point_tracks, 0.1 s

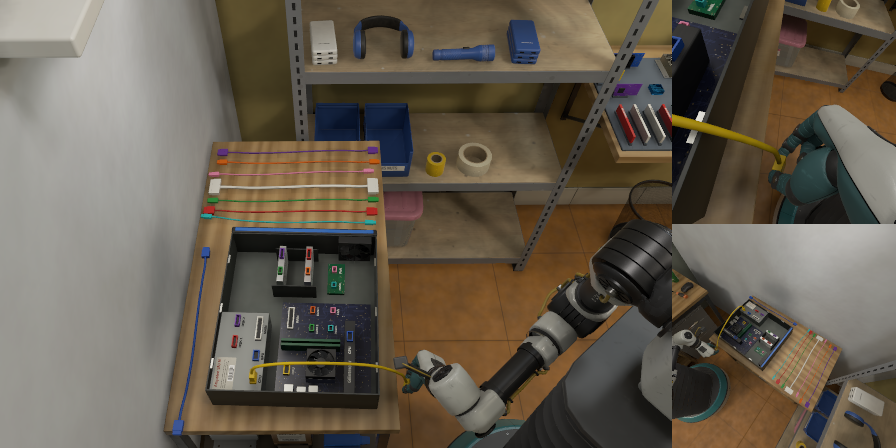R 159 351 1246, -37 63 68, 26 -64 73, 5, tips 15 32 124, 16 61 125, 7 44 68, -10 40 60, -21 39 54. Base. Camera 1215, 0 -59 -81
0: (433.3, 356.4, 1.163)
1: (405.9, 386.7, 1.236)
2: (407.8, 377.1, 1.255)
3: (0.015, 0.032, 0.124)
4: (0.016, 0.061, 0.125)
5: (0.007, 0.044, 0.068)
6: (-0.010, 0.040, 0.060)
7: (-0.021, 0.039, 0.054)
base: (0.000, 0.000, 0.000)

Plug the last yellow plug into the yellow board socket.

0: (433.3, 356.5, 1.163)
1: (406.1, 385.7, 1.238)
2: (407.6, 378.1, 1.253)
3: (0.019, 0.062, 0.111)
4: (0.021, 0.032, 0.112)
5: (0.007, 0.044, 0.065)
6: (-0.010, 0.041, 0.057)
7: (-0.021, 0.040, 0.052)
